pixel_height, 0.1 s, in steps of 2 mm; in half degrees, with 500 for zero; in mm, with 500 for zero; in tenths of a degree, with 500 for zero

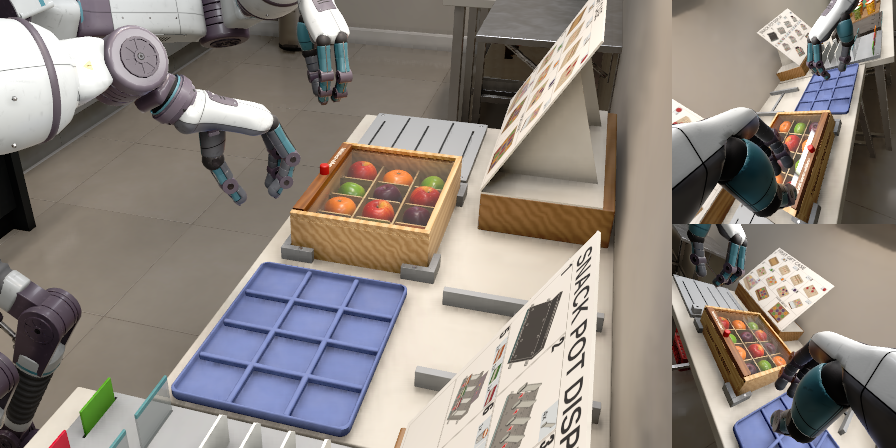R -119 496 960, 17 98 6, 94 -17 29, 28, tips 21 34 153, 34 82 155, 9 82 154. L -26 467 1269, 2 100 -6, -45 6 89, 22, tips 22 -36 153, 33 -79 154, 9 -79 155. Base. Camera 1459, -1 50 86, 100 1 0

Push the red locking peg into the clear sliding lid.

done
